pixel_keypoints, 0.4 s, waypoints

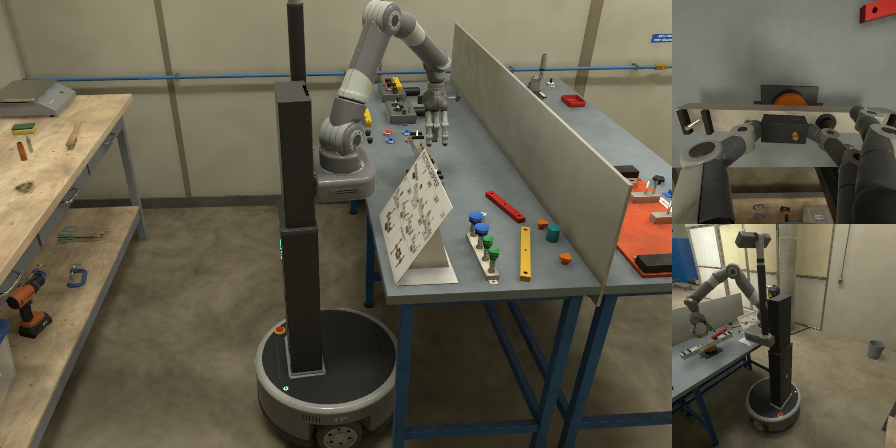R 379 -358 2308, 2 88 48, 5 48 -88, 53, tips 0 -39 175, 30 94 176, 0 37 178, -30 94 176. Base. Camera 1078, -1 -86 -51

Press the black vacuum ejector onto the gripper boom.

R588322524584361520587369527t500520495i500500500m500468490r500500500 B500500500
